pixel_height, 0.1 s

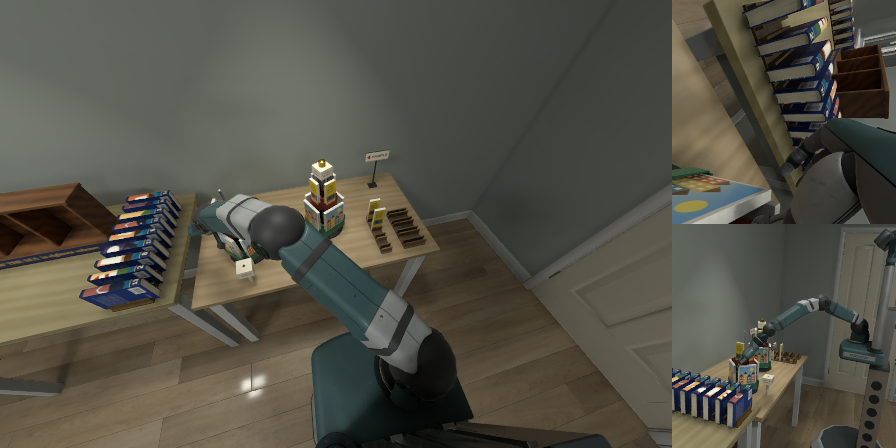R -468 671 522, 2 81 58, -99 11 -11, 30, tips 15 15 124, 15 78 125, 7 44 74. Base. Head -9 50. Camera 874, 0 77 64, 100 0 0

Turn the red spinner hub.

R210229202499498496499t500500500i499500500m500500500 B500500500 E501500
